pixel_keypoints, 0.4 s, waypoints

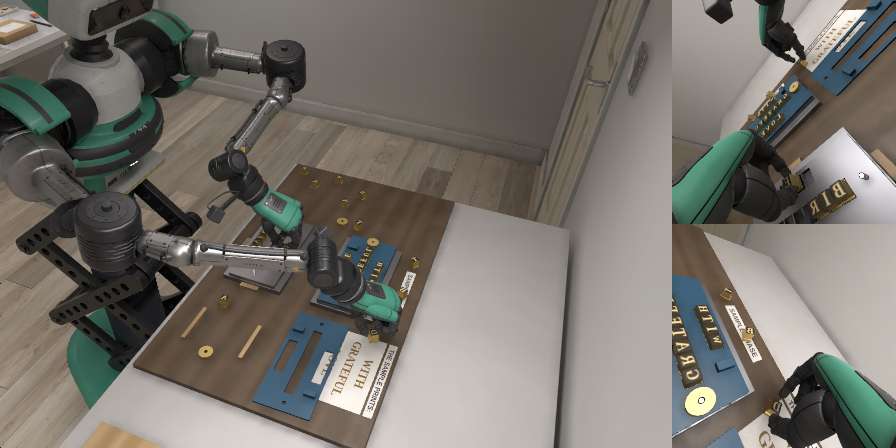R 72 193 1006, -4 77 64, 98 -9 17, 11, tips 15 28 124, 15 66 125, 6 43 74, -10 40 66, -21 39 60. L -106 47 1157, 5 64 77, -94 -23 25, 3, tips 15 -34 124, 16 -59 125, 7 -45 63, -10 -43 56, -22 -42 51. Base. Camera 832, 3 -77 -63

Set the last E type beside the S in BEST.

R542592506527659505546656506t500501500i500500500m500500500r500500500l500500500 L443481505447534504454537505t501489496i502512496m500500500r500500500l501501501 B500500500
